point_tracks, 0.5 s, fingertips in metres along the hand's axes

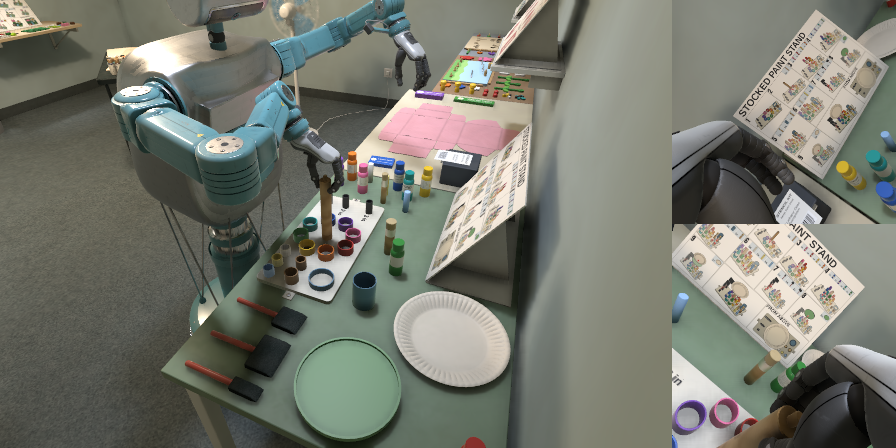R -26 -96 914, 2 79 62, 91 25 -34, 20, tips 14 30 124, 21 65 125, 4 65 125. L 214 -414 1111, 1 79 61, -72 -42 55, 43, tips 15 -18 124, 21 -76 126, 4 -77 125. Base. Camera 1419, -1 -79 -61
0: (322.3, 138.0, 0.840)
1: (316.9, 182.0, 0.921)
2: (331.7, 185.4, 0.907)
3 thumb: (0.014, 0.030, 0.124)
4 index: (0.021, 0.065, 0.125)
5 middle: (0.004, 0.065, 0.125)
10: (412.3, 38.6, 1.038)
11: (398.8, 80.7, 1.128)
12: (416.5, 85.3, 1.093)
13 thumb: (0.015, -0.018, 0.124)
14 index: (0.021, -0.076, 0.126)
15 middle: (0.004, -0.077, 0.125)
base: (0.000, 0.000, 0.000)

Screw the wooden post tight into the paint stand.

0: (322.2, 137.8, 0.841)
1: (320.4, 182.1, 0.920)
2: (327.9, 185.8, 0.906)
3 thumb: (0.017, 0.049, 0.117)
4 index: (0.020, 0.052, 0.121)
5 middle: (0.004, 0.058, 0.122)
10: (412.2, 38.4, 1.038)
11: (398.7, 80.6, 1.129)
12: (416.4, 85.1, 1.093)
